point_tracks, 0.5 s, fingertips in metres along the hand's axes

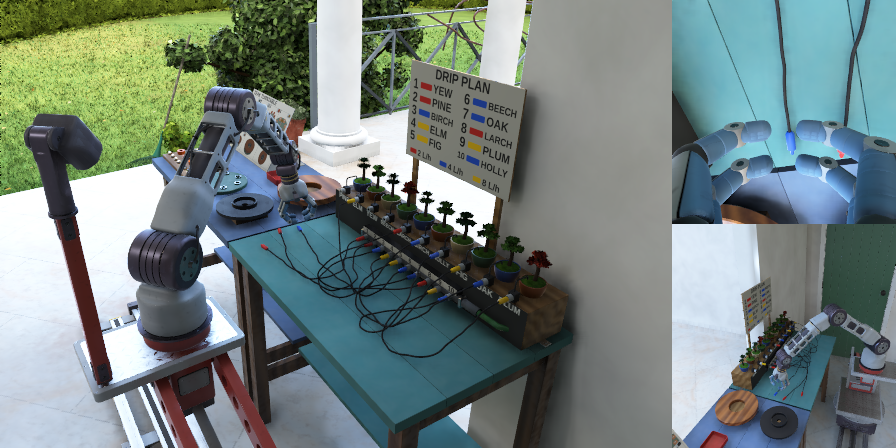R -121 -15 1913, 19 85 49, -95 29 -13, 21, tips 19 -18 131, 18 19 130, -18 18 131, -18 -19 131. Base. Camera 915, 0 -89 -46
0: (291.7, 187.7, 1.854)
1: (305.3, 216.9, 1.916)
2: (293.8, 220.3, 1.911)
3 thumb: (0.019, -0.018, 0.131)
4 index: (0.018, 0.019, 0.130)
5 middle: (-0.018, 0.018, 0.131)
6 ring: (-0.018, -0.019, 0.131)
base: (0.000, 0.000, 0.000)

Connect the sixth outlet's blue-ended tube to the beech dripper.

0: (289.7, 192.6, 1.864)
1: (303.5, 220.4, 1.931)
2: (292.6, 224.5, 1.922)
4 index: (0.018, 0.018, 0.130)
5 middle: (-0.018, 0.019, 0.131)
6 ring: (-0.018, -0.018, 0.131)
